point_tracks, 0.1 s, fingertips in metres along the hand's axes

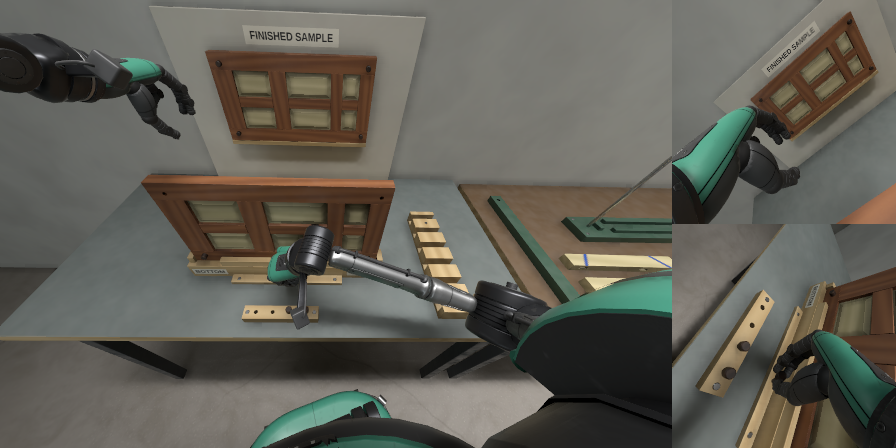R -95 137 549, 21 42 88, -97 0 23, 7, tips 15 35 125, 24 57 126, 6 58 125, -10 43 57, -22 41 52. L -296 -197 424, 4 31 95, -16 94 -30, 42, tips 15 -18 124, 23 -75 125, 6 -75 125, -10 -40 66, -22 -39 60. Base. Head -18 41. Camera 1324, 3 -69 -72
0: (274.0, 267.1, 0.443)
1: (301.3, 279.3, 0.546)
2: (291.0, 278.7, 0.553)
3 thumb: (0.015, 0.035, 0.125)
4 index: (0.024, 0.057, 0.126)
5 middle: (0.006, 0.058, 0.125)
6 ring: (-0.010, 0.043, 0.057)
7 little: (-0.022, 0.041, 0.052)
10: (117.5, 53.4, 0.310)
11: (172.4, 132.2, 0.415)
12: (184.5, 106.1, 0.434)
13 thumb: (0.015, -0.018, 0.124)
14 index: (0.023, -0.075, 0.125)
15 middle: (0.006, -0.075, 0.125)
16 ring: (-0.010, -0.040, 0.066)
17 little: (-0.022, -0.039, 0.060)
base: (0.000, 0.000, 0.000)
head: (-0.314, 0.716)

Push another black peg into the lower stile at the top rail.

0: (288.5, 275.9, 0.441)
1: (315.0, 278.7, 0.549)
2: (307.5, 278.0, 0.555)
3 thumb: (0.016, 0.043, 0.122)
4 index: (0.023, 0.052, 0.124)
5 middle: (0.006, 0.055, 0.124)
7 little: (-0.021, 0.041, 0.052)
10: (117.4, 53.4, 0.310)
11: (172.3, 132.2, 0.414)
12: (184.4, 106.1, 0.433)
13 thumb: (0.015, -0.019, 0.124)
17 little: (-0.021, -0.039, 0.060)
